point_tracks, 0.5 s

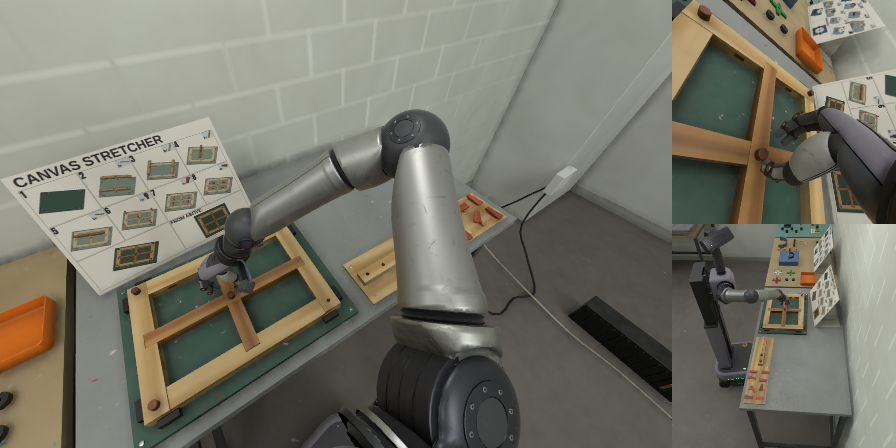R -239 139 576, 5 66 75, -100 8 0, 32, tips 13 18 104, 20 63 105, 5 61 105, -8 34 55. Base. Head -43 48. Camera 587, 0 -67 -74
0: (201.2, 255.8, 0.485)
1: (236.9, 286.0, 0.576)
2: (213.3, 287.8, 0.576)
3: (0.013, 0.018, 0.104)
4: (0.020, 0.063, 0.105)
5: (0.005, 0.061, 0.105)
6: (-0.008, 0.034, 0.055)
base: (0.000, 0.000, 0.000)
head: (-0.754, 0.839)

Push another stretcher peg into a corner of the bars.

0: (204.4, 253.9, 0.485)
1: (239.5, 284.4, 0.575)
2: (216.3, 286.2, 0.575)
4: (0.020, 0.060, 0.106)
5: (0.005, 0.062, 0.105)
